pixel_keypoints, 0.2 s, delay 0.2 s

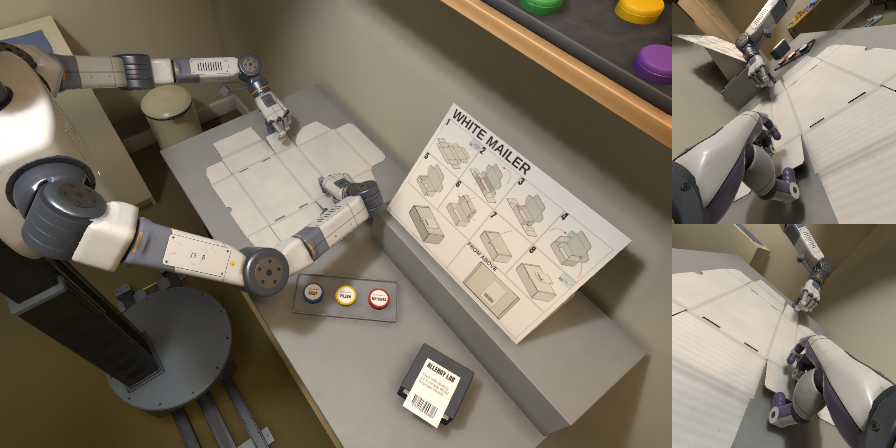R -17 -65 1225, -13 37 92, -51 -82 26, 30, tips 15 16 107, 16 78 108, 6 43 75, -10 41 66, -22 40 59. L -189 -273 1368, 14 71 69, -58 -50 64, 30, tips 16 -16 107, 16 -78 108, 6 -44 74, -10 -40 66, -22 -39 59. Base. Camera 997, 0 -57 -82

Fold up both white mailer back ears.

R495415485491452490484434486t500502499i500500500m500499499r500500500l500500500 L433313471440363467447370469t500498499i500500500m500500500r500500500l501500499 B500500500
